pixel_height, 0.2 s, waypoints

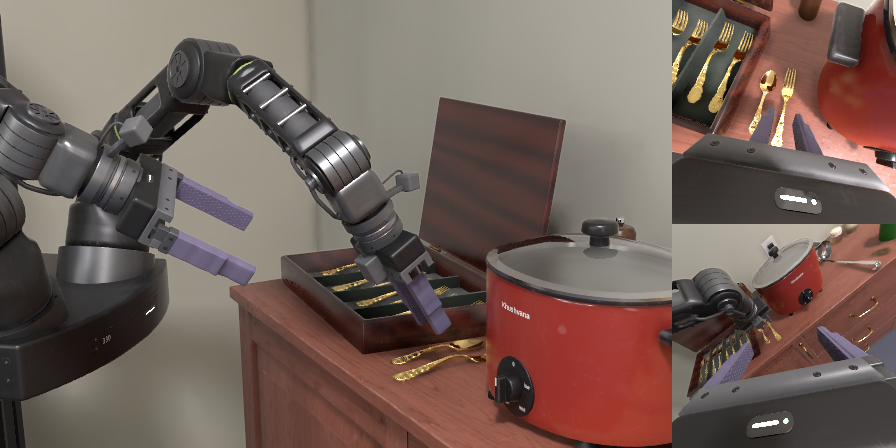R -118 272 1119, 82 52 24, 8 30 -95, 110. L 116 421 1280, 46 86 24, 46 0 -89, 32. Camera 498, -1 22 98, 100 3 0

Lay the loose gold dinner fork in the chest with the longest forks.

R240243226500500500500 L438330056
